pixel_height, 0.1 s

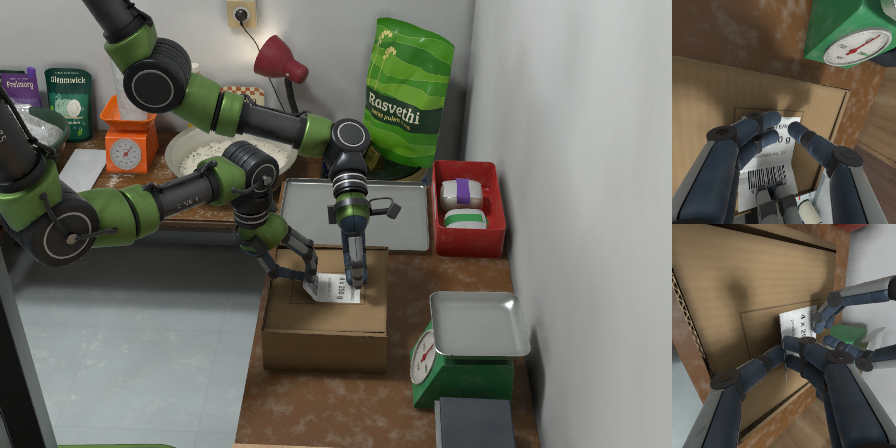R -52 978 1171, 63 77 -2, 77 -63 -3, 0, tips 0 -6 144, 12 6 146, -12 6 146. L 39 980 1165, 8 92 -38, 4 -39 -92, 8, tips 0 13 146, 12 -12 146, -12 -12 147. Base. Camera 1098, 0 60 80, 100 0 0

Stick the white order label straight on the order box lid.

R304273120500500502500t500518490i500485493m500485493 L351283105500500500501t500500500i500500500m500500500 B500500500
